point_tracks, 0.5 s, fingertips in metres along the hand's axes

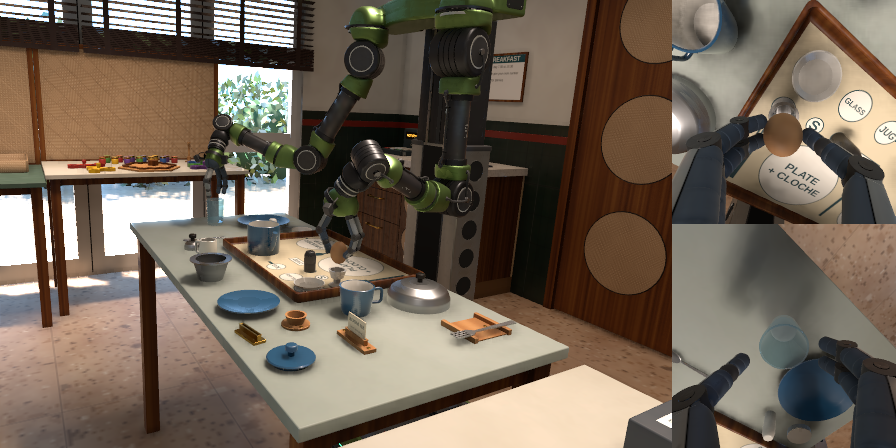R -432 -116 1868, -4 97 23, 25 -21 95, 75, tips 0 -47 145, 12 46 147, -12 46 147. L 7 62 1280, -4 97 23, -87 -15 47, 37, tips 0 28 145, 12 -26 146, -12 -27 147. Base. Camera 448, 5 -97 -23
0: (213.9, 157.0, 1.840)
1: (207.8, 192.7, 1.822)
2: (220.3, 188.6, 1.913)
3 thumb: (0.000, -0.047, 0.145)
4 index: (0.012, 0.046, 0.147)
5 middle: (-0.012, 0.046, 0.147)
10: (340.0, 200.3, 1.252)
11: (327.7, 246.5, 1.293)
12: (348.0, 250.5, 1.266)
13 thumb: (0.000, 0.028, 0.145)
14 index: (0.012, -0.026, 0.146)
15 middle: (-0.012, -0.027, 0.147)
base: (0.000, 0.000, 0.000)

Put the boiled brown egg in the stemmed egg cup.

0: (213.9, 157.0, 1.840)
1: (207.8, 192.7, 1.822)
2: (220.4, 188.6, 1.913)
10: (339.5, 208.2, 1.255)
11: (329.8, 254.5, 1.292)
12: (344.7, 257.6, 1.272)
13 thumb: (0.000, 0.024, 0.144)
14 index: (0.012, -0.023, 0.146)
15 middle: (-0.012, -0.023, 0.146)
